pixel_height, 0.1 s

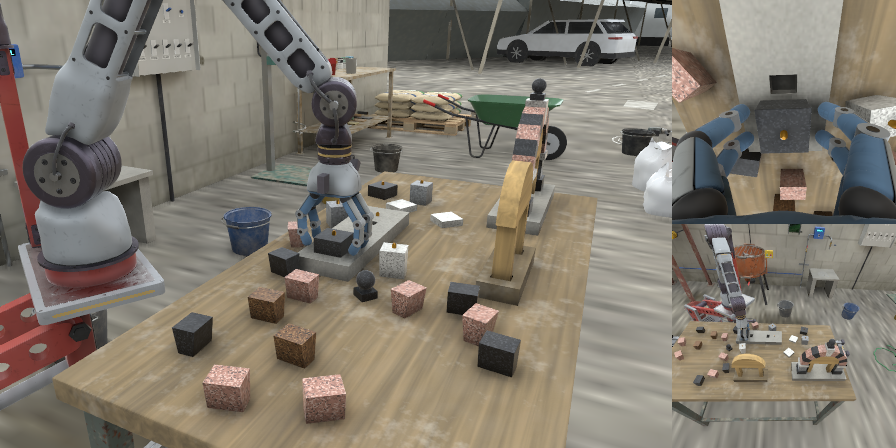R -3 372 913, 0 100 1, 89 1 -45, 76, tips 18 -46 147, 18 46 147, -18 46 147, -18 -46 147. Base. Camera 423, 0 35 94, 100 0 0

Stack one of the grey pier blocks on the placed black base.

R333234060500500500493t500504500i500495500m500495500r500504500 B500500500
